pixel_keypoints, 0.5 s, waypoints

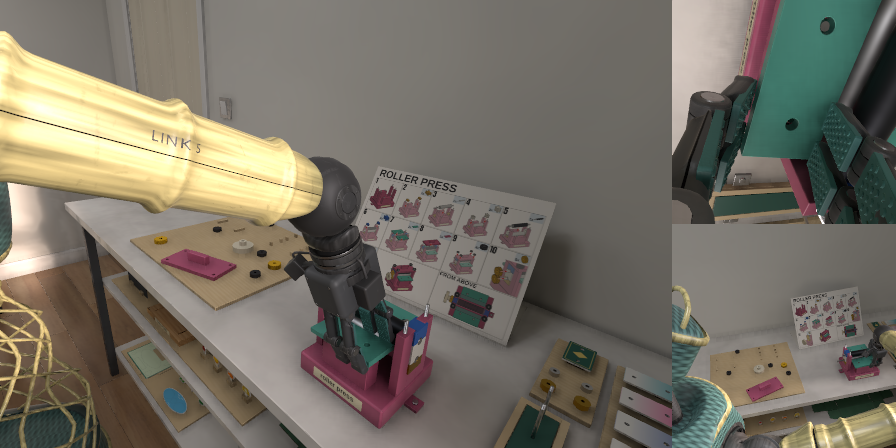R 39 164 498, 24 84 49, 66 -51 55, 49. Base. Camera 442, 7 -93 -35

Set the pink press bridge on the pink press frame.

R510576500513699501541648505 B500500500
